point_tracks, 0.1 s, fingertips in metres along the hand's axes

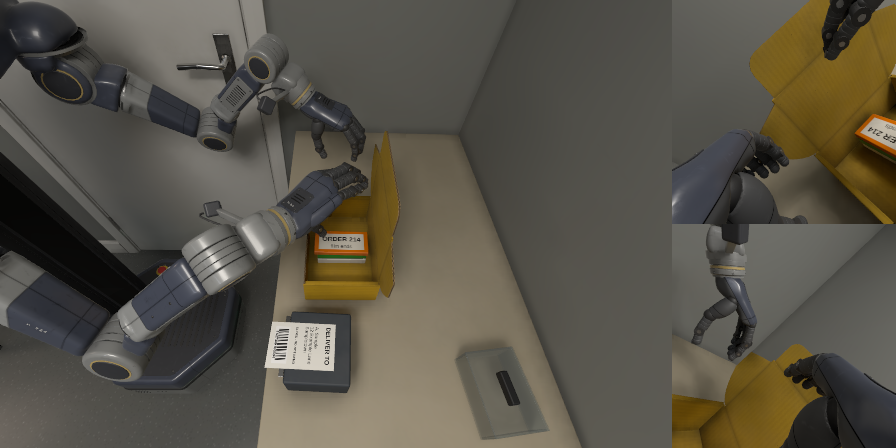R 0 -36 540, 50 13 86, 46 -88 -13, 96, tips 15 -12 123, 22 106 124, 4 106 126, -13 105 122, -27 99 105. L 6 -161 686, 16 63 76, -95 -10 28, 58, tips 15 -11 124, 21 -83 126, 4 -83 126, -12 -84 121, -27 -86 109. Base. Camera 615, 3 -60 -80
0: (294.5, 187.4, 0.437)
1: (320.6, 231.0, 0.548)
2: (350.2, 174.0, 0.533)
3 thumb: (0.015, -0.012, 0.123)
4 index: (0.022, 0.106, 0.124)
5 middle: (0.004, 0.106, 0.126)
6 ring: (-0.013, 0.105, 0.122)
7 little: (-0.027, 0.099, 0.105)
10: (328.4, 103.9, 0.595)
11: (321.7, 152.4, 0.697)
12: (354.2, 153.4, 0.675)
13 thumb: (0.015, -0.011, 0.124)
14 index: (0.021, -0.083, 0.126)
15 middle: (0.004, -0.083, 0.126)
16 ring: (-0.012, -0.084, 0.121)
17 little: (-0.027, -0.086, 0.109)
base: (0.000, 0.000, 0.000)

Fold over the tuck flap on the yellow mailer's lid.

0: (291.1, 184.2, 0.410)
1: (325.0, 225.4, 0.522)
2: (358.3, 166.5, 0.491)
4 index: (0.021, 0.106, 0.125)
5 middle: (0.004, 0.107, 0.126)
6 ring: (-0.012, 0.106, 0.122)
7 little: (-0.029, 0.104, 0.102)
10: (327.0, 94.6, 0.612)
11: (328.0, 144.9, 0.712)
12: (359.0, 142.3, 0.680)
13 thumb: (0.015, -0.010, 0.125)
14 index: (0.021, -0.084, 0.126)
15 middle: (0.004, -0.084, 0.126)
17 little: (-0.027, -0.086, 0.110)
